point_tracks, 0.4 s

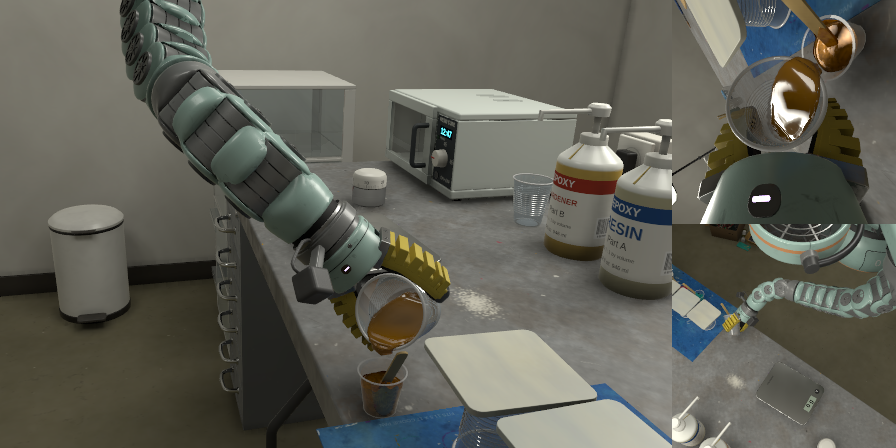R 69 82 593, 72 67 19, -69 66 29, 52. Camera 1109, 4 -94 -34
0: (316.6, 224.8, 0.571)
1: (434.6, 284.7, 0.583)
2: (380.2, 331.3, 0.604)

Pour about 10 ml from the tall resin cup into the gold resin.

0: (316.6, 224.7, 0.570)
1: (433.9, 285.3, 0.583)
2: (380.9, 330.6, 0.603)
